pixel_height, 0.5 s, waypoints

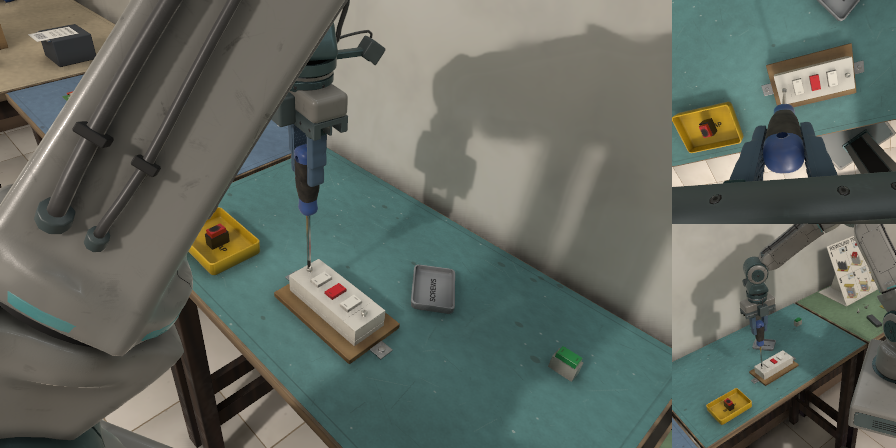R -30 366 595, 0 100 0, 54 0 -84, 31. Base. Camera 589, 1 61 79, 100 -2 0

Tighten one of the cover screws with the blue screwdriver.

R307172216500500500491 B500500500
